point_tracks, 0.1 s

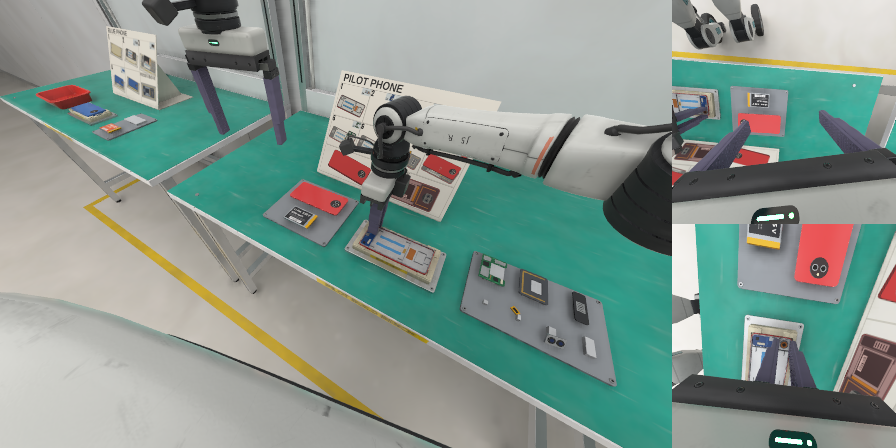R 98 3 556, 0 65 76, 51 -65 56, 18. L -178 -193 470, 0 65 76, -95 -23 20, 128. Base. Camera 464, 0 -65 -76
0: (382.5, 186.5, 0.465)
1: (371.4, 229.3, 0.545)
2: (377.7, 219.2, 0.567)
10: (229.8, 62.2, 0.379)
11: (220.3, 125.6, 0.485)
12: (282.0, 136.2, 0.455)
base: (0.000, 0.000, 0.000)

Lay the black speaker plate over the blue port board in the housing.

0: (382.7, 185.6, 0.463)
1: (371.5, 228.6, 0.543)
2: (377.8, 218.6, 0.565)
